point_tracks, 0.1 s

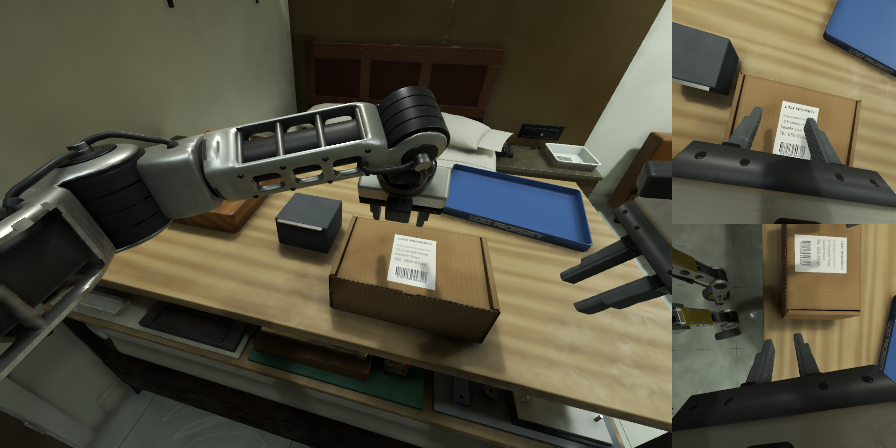R 288 77 335, -36 57 74, 6 -77 63, 28. L 103 -15 472, 15 37 92, 96 17 -22, 59. Base. Head 2 39. Camera 1290, 0 -78 -62
0: (721.2, 232.5, 0.247)
1: (592.4, 308.5, 0.320)
2: (572.7, 270.6, 0.351)
10: (402.8, 176.1, 0.362)
11: (422.6, 218.1, 0.463)
12: (373.7, 210.4, 0.481)
base: (0.000, 0.000, 0.000)
head: (0.026, 0.673)

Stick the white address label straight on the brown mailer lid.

0: (721.0, 232.5, 0.247)
1: (592.3, 308.5, 0.320)
2: (572.6, 270.6, 0.351)
10: (370.7, 161.0, 0.333)
11: (402.4, 210.2, 0.433)
12: (344.2, 200.8, 0.452)
head: (0.028, 0.673)
